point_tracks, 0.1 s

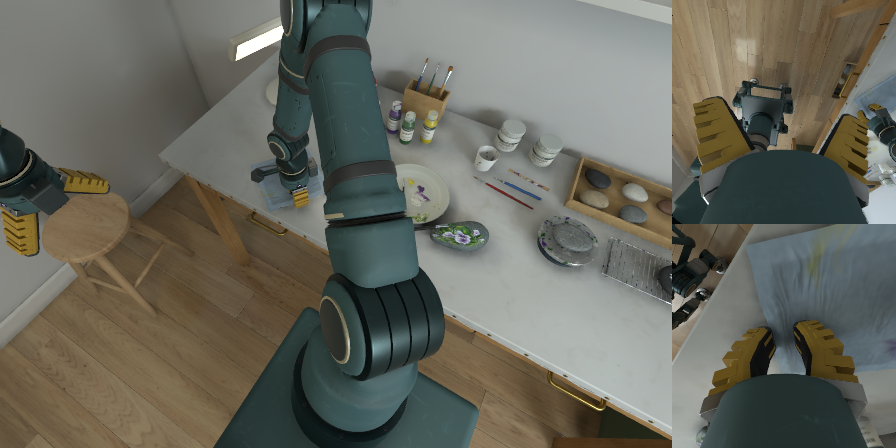R -100 -76 895, 0 52 86, -39 -79 48, 23. L -407 -9 526, 0 52 86, 51 -74 44, 87. Camera 1492, 0 -52 -86
0: (291.3, 163.0, 0.792)
1: (299.2, 200.1, 0.884)
2: (293.6, 187.6, 0.905)
10: (2.6, 164.8, 0.423)
11: (96.3, 192.4, 0.549)
12: (36.2, 243.6, 0.502)

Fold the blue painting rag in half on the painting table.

0: (291.0, 162.7, 0.795)
1: (298.3, 198.2, 0.890)
2: (294.0, 188.7, 0.905)
10: (3.0, 164.7, 0.423)
11: (96.5, 192.3, 0.550)
12: (36.4, 243.5, 0.502)
